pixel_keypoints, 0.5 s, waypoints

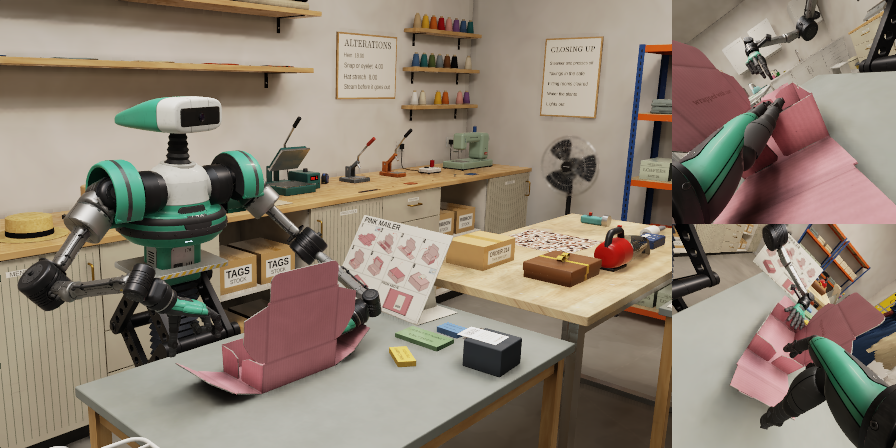R -328 273 1521, 12 94 32, 72 -30 63, 96, tips 16 -12 123, 24 106 124, 6 104 125, -10 40 66, -22 39 59. L -64 353 1784, -47 88 -5, 61 37 70, 29, tips 56 -104 74, 27 -144 97, 4 -153 102, -17 -144 99, -40 -124 82. Base. Camera 726, 1 -98 -21

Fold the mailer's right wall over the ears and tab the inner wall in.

R329626476324709483357684471t500519501i500482501m500482500r500500500l501500500 L495636503481698504468691501t503503502i500501501m500500500r500499498l501503505 B500500500
